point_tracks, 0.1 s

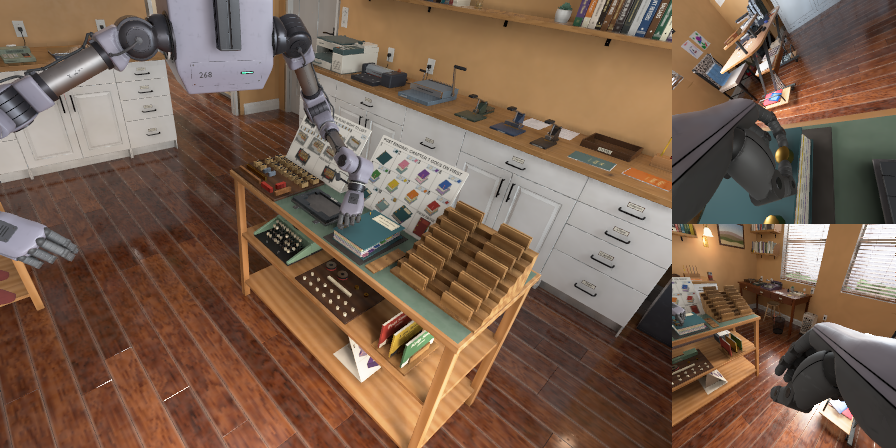R -573 56 826, 25 49 84, 91 17 -38, 14, tips 15 32 125, 22 62 125, 5 61 126, -11 40 66, -27 37 60. L 33 10 1438, -7 82 57, 27 -53 80, 7, tips 15 -30 108, 22 -60 109, 5 -45 63, -12 -43 56, -28 -40 51. Base. Camera 867, 8 -82 -56
0: (10.4, 221.9, 0.726)
1: (59.0, 248.0, 0.832)
2: (69.5, 251.2, 0.820)
3: (0.015, 0.032, 0.125)
4: (0.022, 0.062, 0.125)
5: (0.005, 0.061, 0.126)
6: (-0.011, 0.040, 0.066)
7: (-0.027, 0.037, 0.060)
10: (346.8, 197.9, 1.370)
11: (344.9, 223.7, 1.449)
12: (343.0, 227.7, 1.427)
13: (0.015, -0.030, 0.108)
14: (0.022, -0.060, 0.109)
15: (0.005, -0.045, 0.063)
16: (-0.012, -0.043, 0.056)
17: (-0.028, -0.040, 0.051)
base: (0.000, 0.000, 0.000)

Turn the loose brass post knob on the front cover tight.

0: (10.2, 221.9, 0.725)
1: (58.9, 248.1, 0.832)
2: (69.3, 251.3, 0.819)
4: (0.022, 0.062, 0.126)
6: (-0.012, 0.040, 0.066)
10: (347.3, 198.1, 1.369)
11: (345.8, 225.1, 1.443)
12: (342.0, 227.0, 1.431)
13: (0.018, -0.043, 0.103)
14: (0.021, -0.048, 0.103)
